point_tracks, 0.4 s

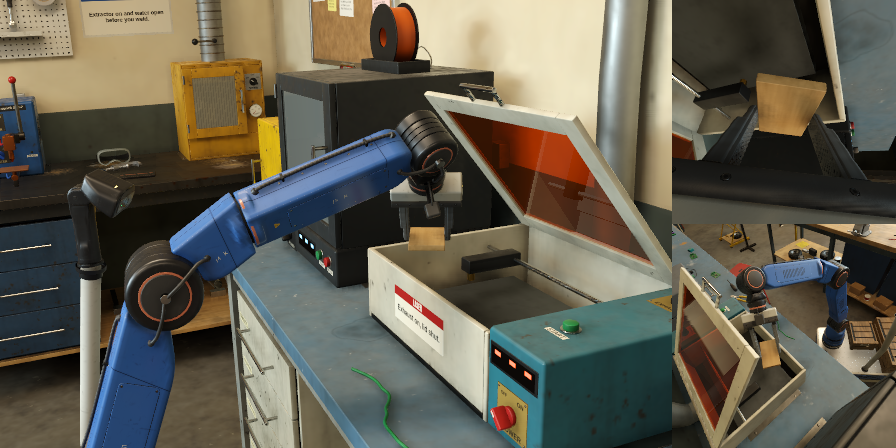R 183 17 1410, 12 56 82, -99 0 14, 69. Camera 641, -4 -96 -28
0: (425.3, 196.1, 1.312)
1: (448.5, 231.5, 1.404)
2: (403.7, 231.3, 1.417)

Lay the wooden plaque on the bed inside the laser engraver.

0: (467.4, 226.3, 1.287)
1: (483.4, 260.8, 1.377)
2: (457.6, 259.7, 1.390)
